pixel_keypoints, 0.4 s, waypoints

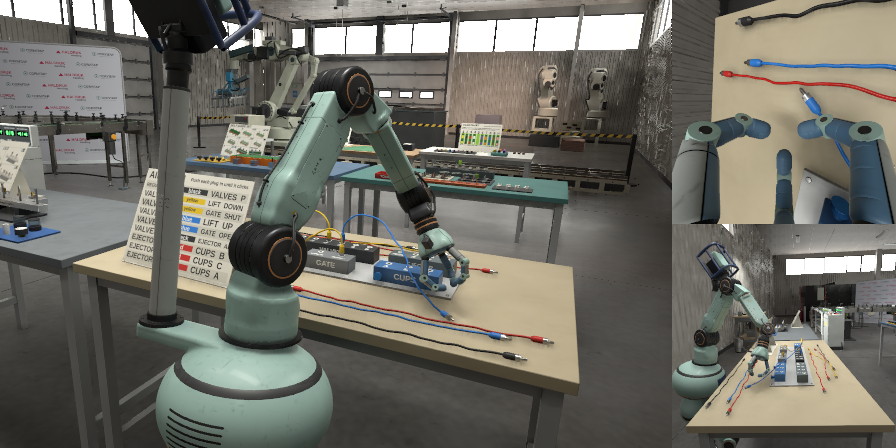R 289 155 1178, 36 91 -21, -55 39 74, 33, tips 0 -25 133, 21 13 133, -21 12 133. Base. Camera 510, 3 -97 -25

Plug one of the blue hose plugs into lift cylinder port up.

R598550501627612499609622503t500499500i501500500m500500500 B500500500
